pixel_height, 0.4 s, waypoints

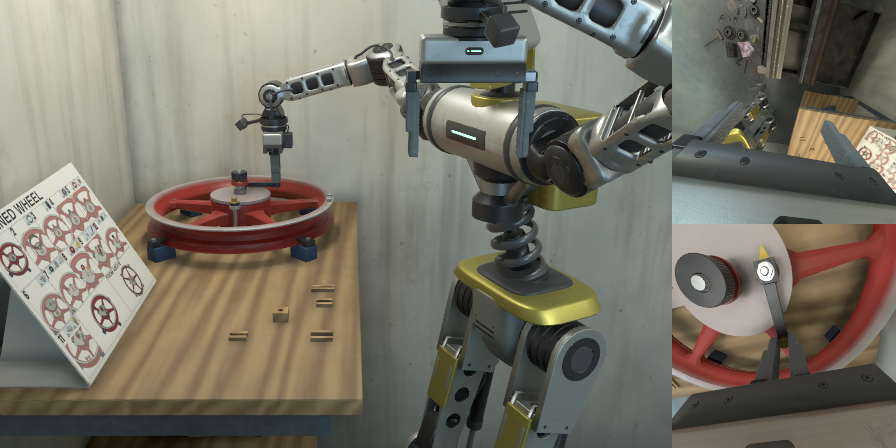R -157 480 1786, 0 100 0, 2 0 100, 13. L 146 184 811, 0 100 0, -100 0 7, 110. Base. Camera 616, 0 32 95, 100 1 0

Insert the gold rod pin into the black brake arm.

R275176136500500500510 L466144433 B500500500
